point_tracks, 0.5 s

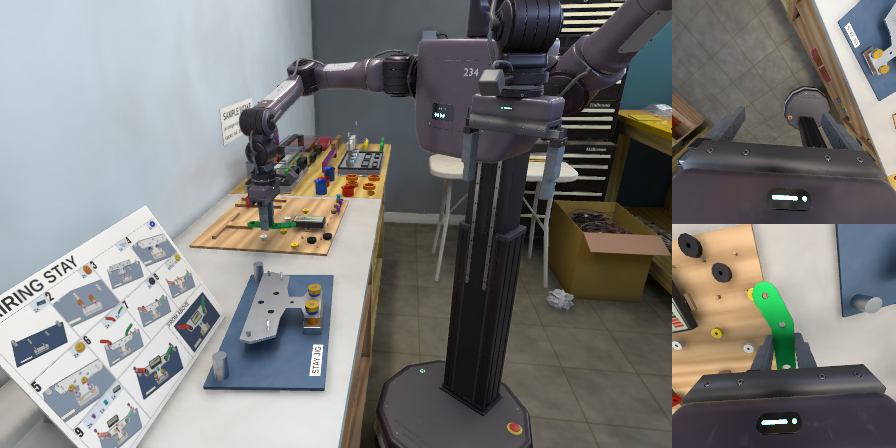R -194 -2 1242, 2 92 39, -24 38 -89, 29. L 248 -63 641, 2 92 39, -67 -28 69, 110. Base. Camera 1441, -2 -92 -39
0: (263.2, 181.9, 1.195)
1: (269.7, 219.2, 1.263)
2: (263.2, 225.8, 1.220)
10: (516.1, 94.9, 0.595)
11: (465.5, 171.2, 0.686)
12: (549.3, 189.8, 0.596)
base: (0.000, 0.000, 0.000)

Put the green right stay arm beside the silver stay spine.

0: (261.3, 189.8, 1.108)
1: (267.4, 231.8, 1.162)
2: (262.2, 234.4, 1.147)
10: (516.6, 94.9, 0.594)
11: (465.8, 171.2, 0.685)
12: (549.6, 189.9, 0.596)
